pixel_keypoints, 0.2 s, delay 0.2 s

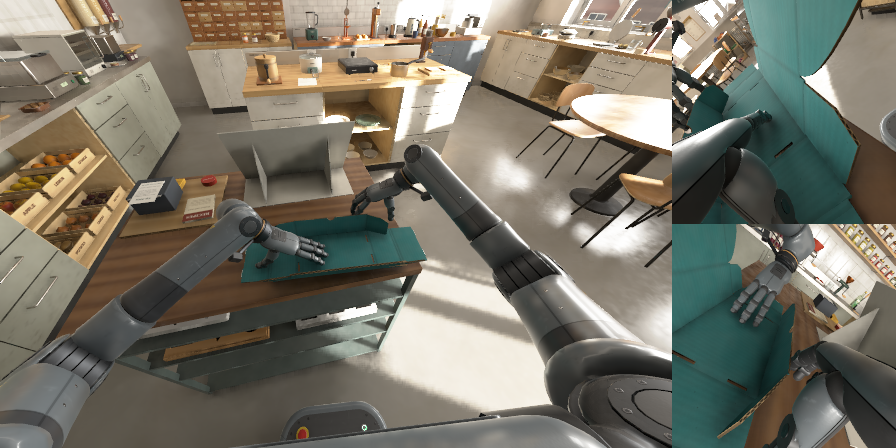R 119 -26 724, -10 69 72, -99 -9 -5, 96, tips 17 -13 122, 29 106 123, 6 107 124, -18 107 121. L -139 119 662, -6 67 74, -99 4 -12, 96, tips 21 36 108, 33 -143 96, 6 -156 98, -22 -148 92. Base. Camera 1415, 0 -69 -72

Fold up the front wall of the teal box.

R545442502553490500518484503t500500500i500498500m500500500r500500500 L447526526432565520471561521t498495505i500500501m500510511r500500500 B500500500
